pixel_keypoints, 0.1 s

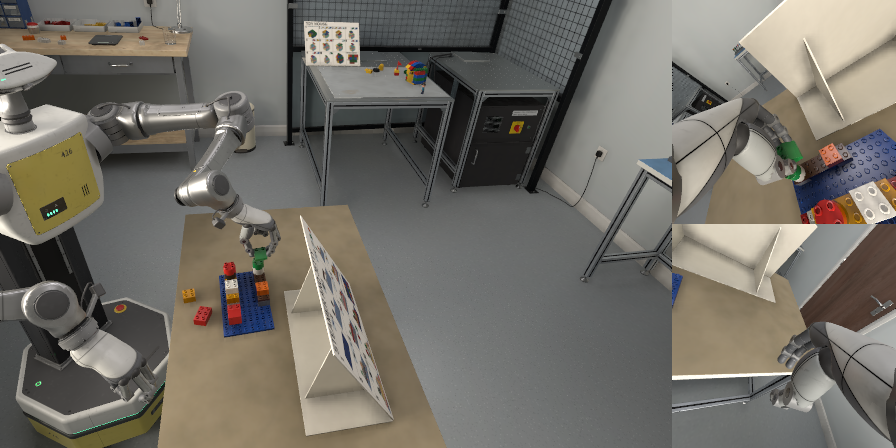R -399 321 836, -7 80 59, 93 26 -25, 43, tips 14 21 134, 25 80 135, 7 81 135, -11 43 71. L -204 74 1147, -7 80 59, -94 14 -30, 25, tips 15 -29 134, 24 -71 135, 5 -70 135, -11 -47 60. Base. Camera 884, 7 -80 -59

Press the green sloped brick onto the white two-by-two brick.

R284684500286734499310749501t500500499i500501500m500500500r500500500 L406495461404551466415549461t503458481i498522492m500520491r500501500 B500500500
